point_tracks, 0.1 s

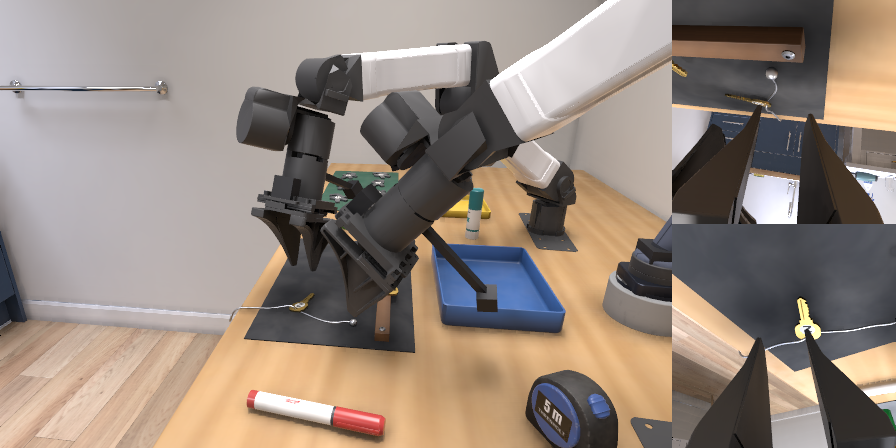R -45 53 628, -18 98 7, 89 19 -42, 30. L 32 94 527, -58 60 55, -44 35 -83, 32. Camera 328, 0 -93 -36
0: (318.6, 177.2, 0.620)
1: (289.0, 255.6, 0.638)
2: (318.8, 263.6, 0.618)
10: (430.7, 243.4, 0.460)
11: (352.7, 311.7, 0.505)
12: (369.3, 290.3, 0.548)

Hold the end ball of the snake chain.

0: (315.1, 183.1, 0.615)
1: (285.4, 262.3, 0.632)
2: (315.9, 270.2, 0.613)
10: (431.8, 248.2, 0.465)
11: (353.4, 312.9, 0.511)
12: (369.1, 292.8, 0.552)
